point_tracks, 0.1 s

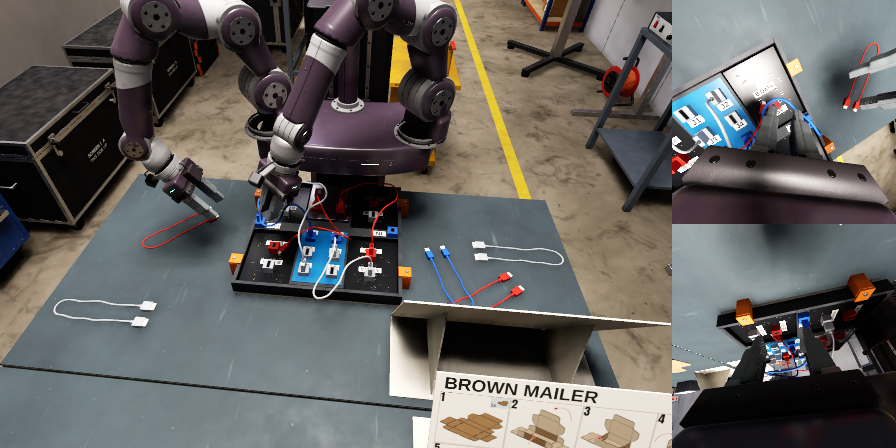R -303 -46 1041, 58 59 56, 8 -72 69, 52. L -157 -31 985, -32 72 62, -70 -62 36, 21. Base. Camera 837, 0 -72 -69
0: (174.3, 172.6, 0.974)
1: (208.7, 214.7, 1.017)
2: (216.8, 194.6, 1.066)
10: (280.0, 168.9, 0.910)
11: (262.4, 204.4, 0.992)
12: (273.5, 215.0, 0.978)
base: (0.000, 0.000, 0.000)

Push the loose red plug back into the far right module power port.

0: (175.2, 172.6, 0.976)
1: (209.4, 214.8, 1.018)
2: (217.6, 194.7, 1.067)
10: (286.3, 183.4, 0.942)
11: (268.7, 216.7, 1.023)
12: (279.5, 227.2, 1.009)
